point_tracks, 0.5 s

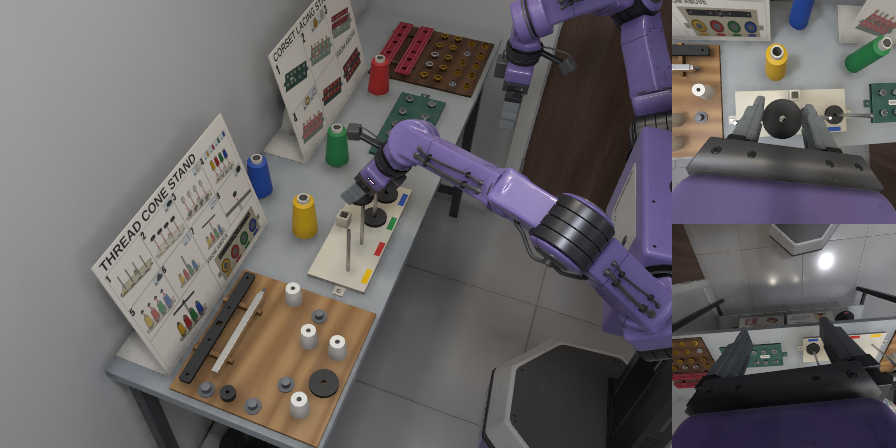R 360 -240 1378, 0 67 75, -29 72 -64, 94. L 43 -73 1329, -45 33 83, 56 -62 55, 53. Base. Camera 1131, 0 -66 -75
0: (520.9, 57.9, 1.289)
1: (512.2, 91.0, 1.415)
2: (505.6, 124.3, 1.342)
10: (387.3, 162.1, 1.230)
11: (366.1, 176.0, 1.349)
12: (346.4, 197.6, 1.309)
base: (0.000, 0.000, 0.000)

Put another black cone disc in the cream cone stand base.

0: (520.6, 58.1, 1.288)
1: (511.9, 91.2, 1.414)
2: (505.3, 124.5, 1.342)
10: (390.4, 165.3, 1.241)
11: (368.7, 179.3, 1.359)
12: (350.3, 199.2, 1.322)
